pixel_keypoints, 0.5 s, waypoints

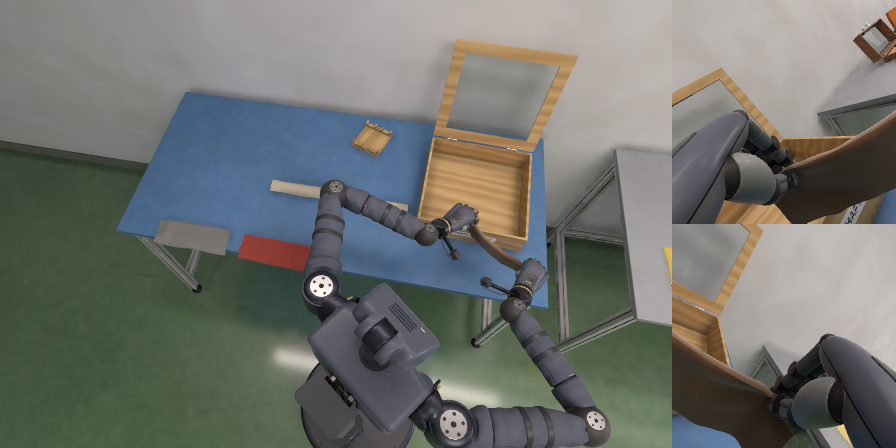R 604 134 1332, 34 -7 94, 51 -83 -24, 0, tips 16 37 126, 21 52 126, 4 50 127, -13 47 122, -28 49 109. L 461 -4 1409, 56 14 82, -64 71 31, 0, tips 14 -39 125, 21 -53 126, 4 -52 126, -12 -47 122, -28 -49 109. Base. Camera 2341, -4 -47 -88

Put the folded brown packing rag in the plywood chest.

R692570504686564504690557504t501521492i499487495m500492496l500501500 L625488504634499504638493504t503480492i500513496m501506497r500499500l500500500 B614500501
